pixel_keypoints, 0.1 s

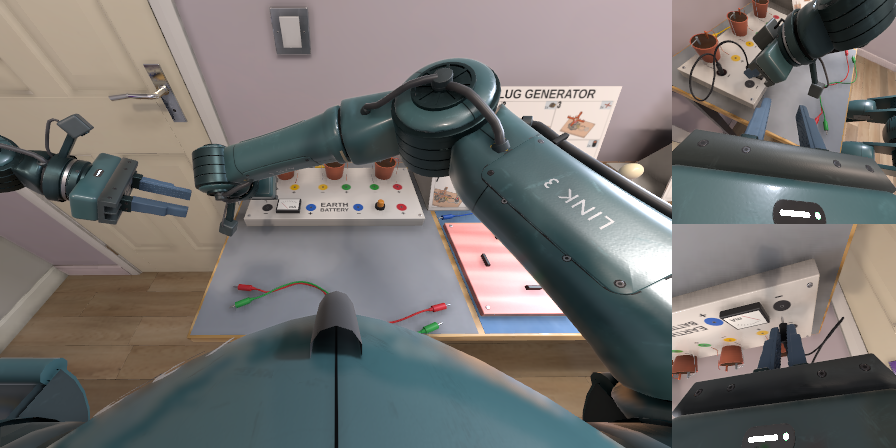R -176 -70 541, 0 4 100, -100 0 0, 10. L -281 -40 407, 80 19 57, 27 73 -63, 36. Base. Head 0 49. Camera 441, 0 -66 -75

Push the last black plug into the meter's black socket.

R405442503430457503421457503 B500500500
